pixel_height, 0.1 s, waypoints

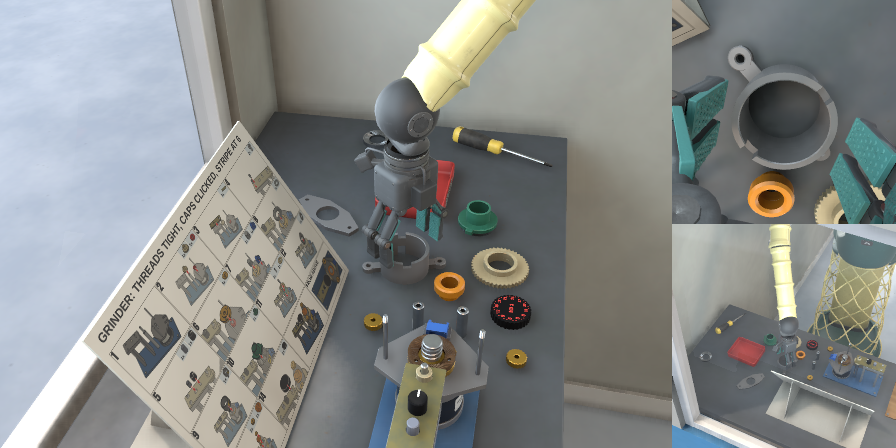R 73 703 824, 0 100 0, 80 0 60, 88. Base. Camera 760, -3 63 78, 100 5 0

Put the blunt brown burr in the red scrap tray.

R406232090500501500480 B500500500
